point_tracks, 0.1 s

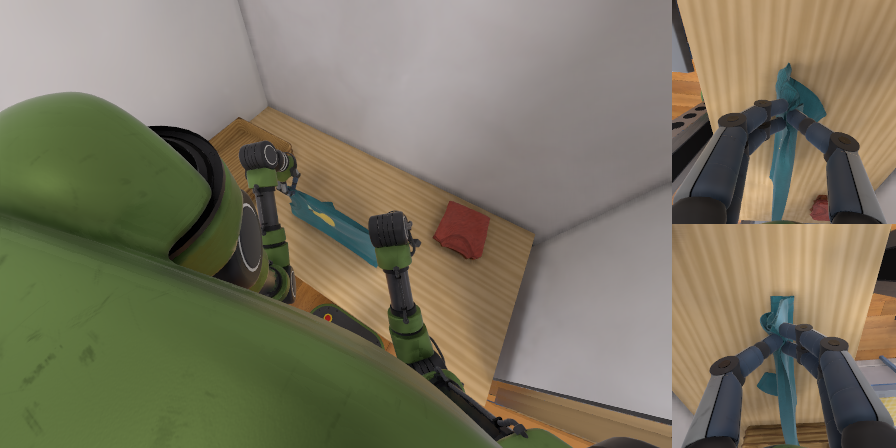R 153 63 724, 0 46 89, -55 74 -38, 0, tips 0 -10 145, 12 3 146, -12 3 146. L -162 -124 819, 0 46 89, 55 -74 38, 0, tips 0 11 145, 12 -4 146, -12 -4 146. Base. Camera 857, 0 -45 -89
0: (391.5, 225.9, 0.618)
1: (384.6, 240.2, 0.728)
2: (381.6, 245.1, 0.721)
3: (0.000, -0.010, 0.145)
4: (0.012, 0.003, 0.146)
5: (-0.012, 0.003, 0.146)
10: (283.3, 165.9, 0.713)
11: (291.7, 186.7, 0.823)
12: (288.2, 190.5, 0.815)
13: (0.000, 0.011, 0.145)
14: (0.012, -0.004, 0.146)
15: (-0.012, -0.004, 0.146)
base: (0.000, 0.000, 0.000)

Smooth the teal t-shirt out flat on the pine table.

0: (391.3, 226.4, 0.614)
1: (384.4, 240.7, 0.725)
2: (381.5, 245.6, 0.717)
3: (0.000, 0.012, 0.133)
4: (0.012, -0.014, 0.137)
5: (-0.012, -0.015, 0.137)
10: (282.4, 165.8, 0.710)
11: (291.0, 186.8, 0.821)
12: (287.4, 190.6, 0.813)
13: (0.000, -0.012, 0.133)
14: (0.012, 0.014, 0.137)
15: (-0.012, 0.013, 0.137)
